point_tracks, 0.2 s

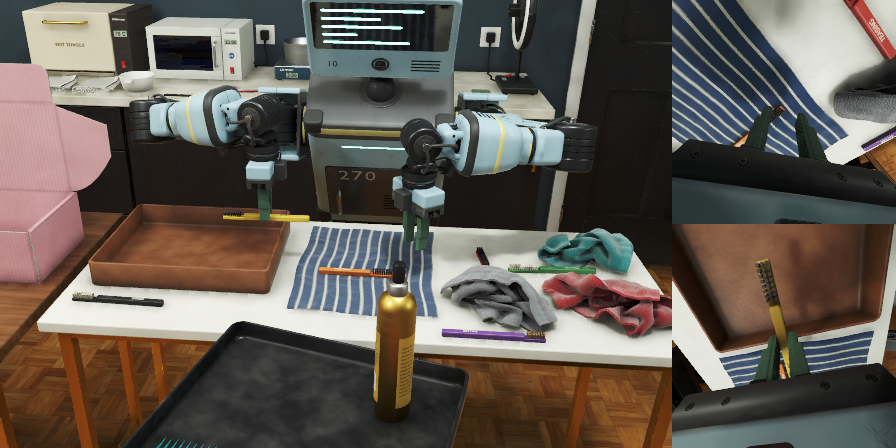R -145 -23 1363, 0 91 42, 9 -42 90, 12. L 158 32 1326, 0 90 43, 48 37 -79, 32. Base. Camera 1477, 1 -90 -43
0: (262.1, 156.7, 1.313)
1: (263.3, 215.1, 1.349)
2: (266.2, 208.8, 1.378)
10: (417.4, 183.2, 1.275)
11: (421.6, 244.1, 1.306)
12: (406.5, 233.8, 1.347)
base: (0.000, 0.000, 0.000)

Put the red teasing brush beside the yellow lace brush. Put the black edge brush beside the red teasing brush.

0: (262.1, 156.7, 1.313)
1: (263.4, 214.8, 1.350)
2: (266.1, 209.1, 1.376)
10: (431.0, 180.9, 1.273)
11: (436.5, 241.4, 1.306)
12: (417.9, 232.2, 1.343)
